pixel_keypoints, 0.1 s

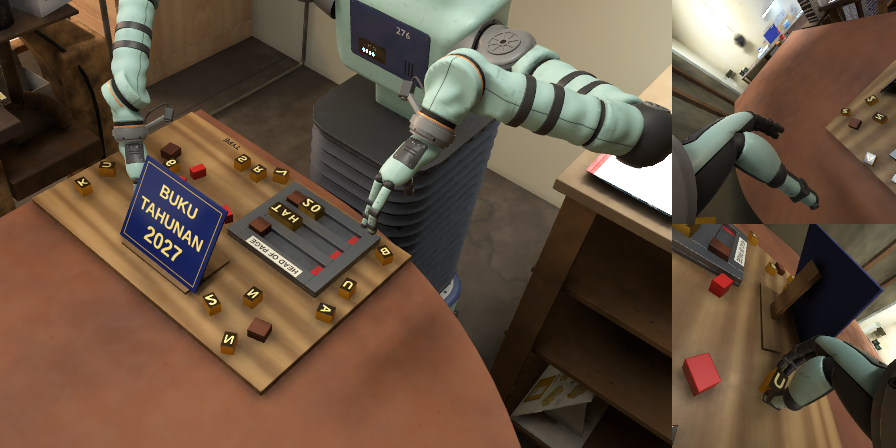R -380 -55 1408, -8 70 71, 21 71 -67, 33, tips 13 17 105, 17 63 106, 3 62 105. L 77 -25 1023, -8 70 71, 64 -51 58, 81, tips 13 10 103, 18 -89 104, 3 -90 105. Base. Camera 1771, 9 -70 -71

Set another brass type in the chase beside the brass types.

R302388500309447498310469502t500504500i500494500m500495500 L565376500 B500500500
